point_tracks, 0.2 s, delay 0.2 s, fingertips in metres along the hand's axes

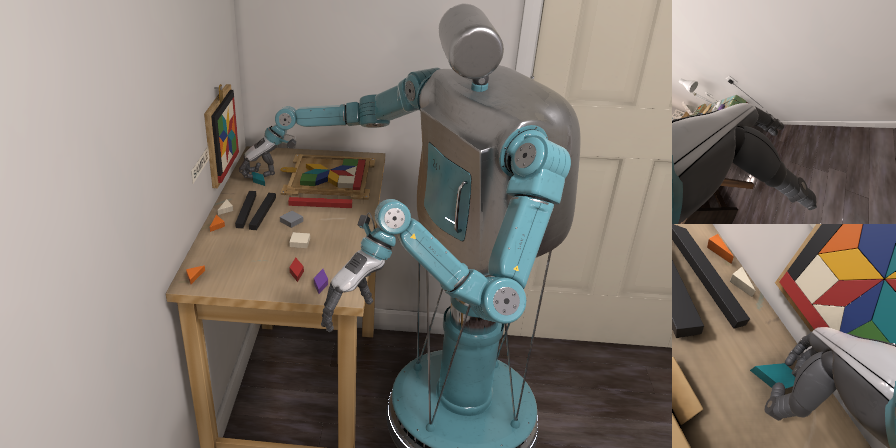R -252 -149 2225, 1 85 53, -98 11 -17, 19, tips 16 23 106, 17 71 107, 6 43 74. L 25 181 1426, 1 85 53, 76 -35 55, 96, tips 15 12 123, 21 -106 124, 4 -106 125. Base. Camera 1052, 0 -85 -53
0: (254.8, 143.6, 2.162)
1: (263.3, 176.6, 2.229)
2: (251.3, 177.9, 2.222)
3 thumb: (0.016, 0.023, 0.106)
4 index: (0.017, 0.071, 0.107)
5 middle: (0.006, 0.043, 0.074)
10: (347.4, 262.7, 1.363)
11: (367.5, 298.5, 1.458)
12: (326.0, 321.8, 1.394)
13 thumb: (0.015, 0.012, 0.123)
14 index: (0.021, -0.106, 0.124)
15 middle: (0.004, -0.106, 0.125)
base: (0.000, 0.000, 0.000)

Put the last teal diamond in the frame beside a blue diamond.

0: (254.9, 143.9, 2.163)
1: (260.8, 177.2, 2.228)
2: (253.9, 177.9, 2.224)
3 thumb: (0.018, 0.031, 0.104)
4 index: (0.018, 0.062, 0.104)
5 middle: (0.006, 0.043, 0.071)
10: (347.4, 262.6, 1.363)
11: (367.5, 298.5, 1.458)
12: (326.0, 321.8, 1.394)
